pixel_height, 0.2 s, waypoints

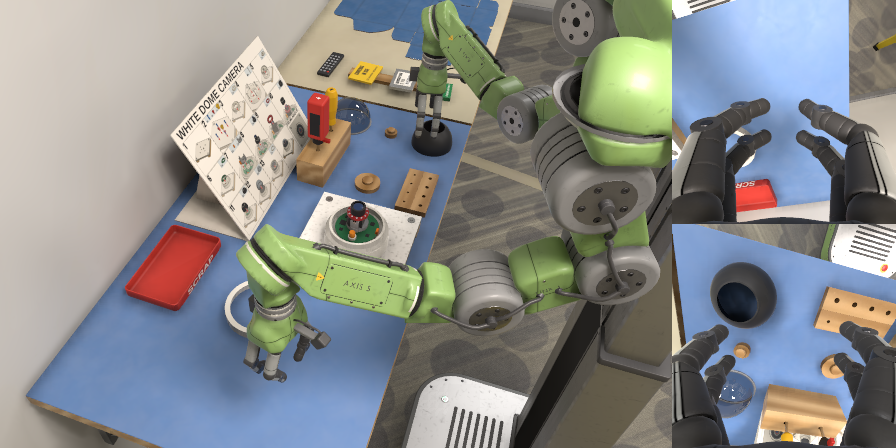R 239 911 1233, -1 100 -2, -9 -2 -100, 110, tips 18 -63 147, 18 63 147, -18 63 147, -18 -63 147. L -74 873 525, 0 100 0, -56 0 -83, 27, tips 19 22 147, 18 -22 146, -18 -21 146, -18 22 147. Base. Camera 1042, 1 72 69, 100 -2 0

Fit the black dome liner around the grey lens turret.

R432112115501500500501t500499500i500500500m500500500r500500500 L280358169500500500501t500501500i500500500m500500500r500500500 B500500500
